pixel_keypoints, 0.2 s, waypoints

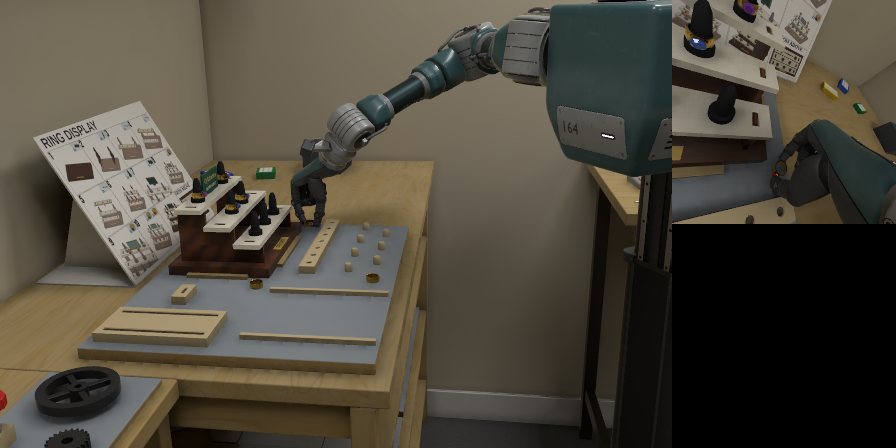R -54 -11 1491, 3 96 28, -74 -17 65, 11, tips 15 28 125, 15 65 125, 7 44 68, -10 41 60, -22 41 54. Base. Camera 478, -4 -95 -30

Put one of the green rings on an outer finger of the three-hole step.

R471409501476495503470492498t501506498i500494499m500500500r500499501l500500500 B500500500
